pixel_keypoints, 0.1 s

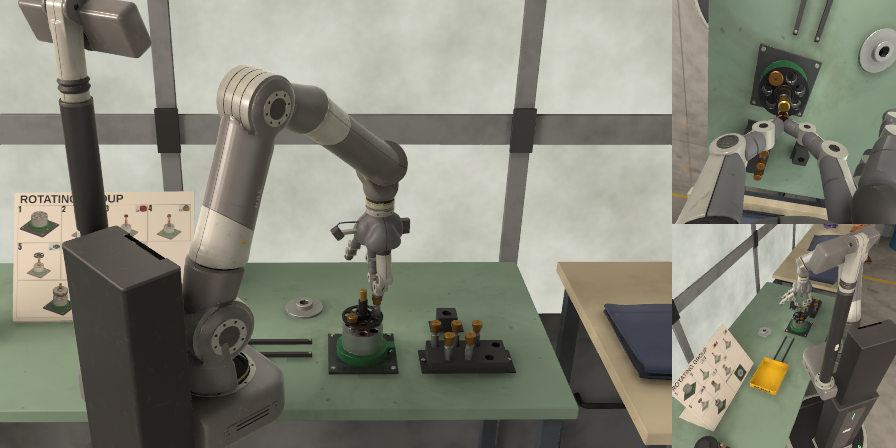R 87 131 1831, -1 90 44, -23 -43 87, 0, tips 0 -12 176, 30 124 157, 0 8 178, -30 123 159. Camera 1088, 1 -90 -44

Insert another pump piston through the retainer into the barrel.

R542525504541604502538596505t500505497i500495504m500492496r500497502
